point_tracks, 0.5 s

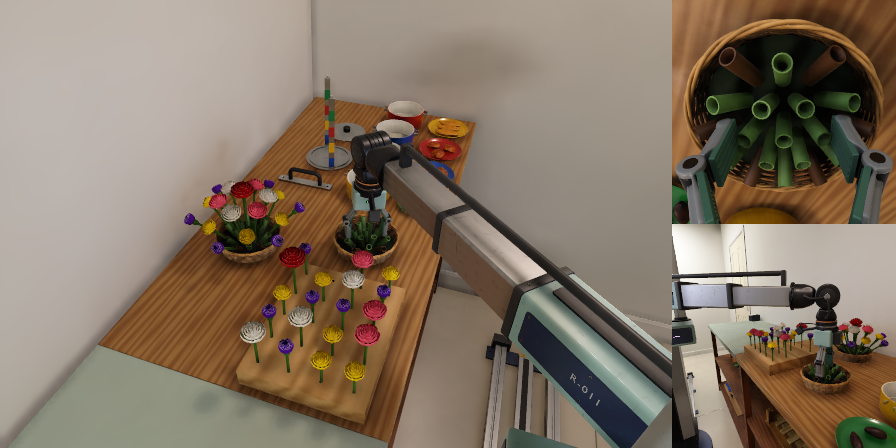R 72 19 1181, -1 77 64, -99 6 -9, 73. Camera 773, 1 -77 -64
0: (367.7, 190.0, 1.104)
1: (384.2, 229.6, 1.185)
2: (345.7, 231.9, 1.177)

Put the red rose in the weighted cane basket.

0: (370.2, 192.5, 1.094)
1: (384.5, 231.2, 1.178)
2: (349.8, 235.7, 1.164)
